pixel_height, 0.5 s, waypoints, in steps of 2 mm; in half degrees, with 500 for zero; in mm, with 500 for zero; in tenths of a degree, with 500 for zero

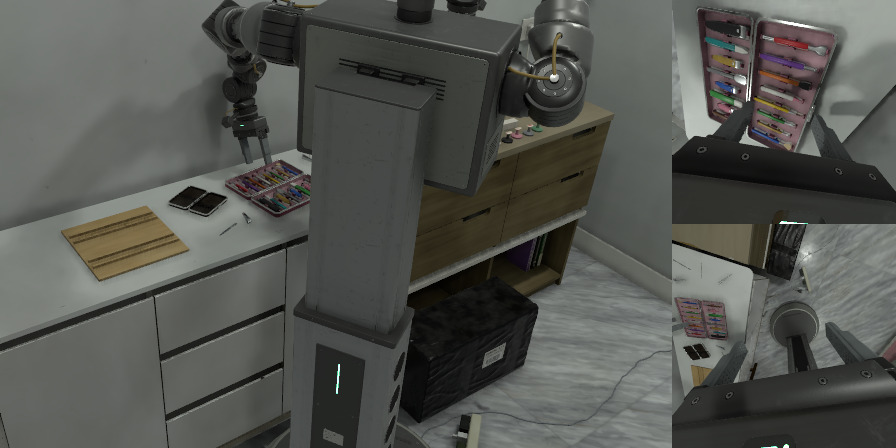R 313 614 1660, 0 100 0, 91 0 -41, 110. L -163 999 1870, 27 93 -26, -65 38 66, 80. Base. Camera 1828, 3 54 84, 100 -6 0

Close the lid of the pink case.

R452066607 L258167401500499501500 B500500500
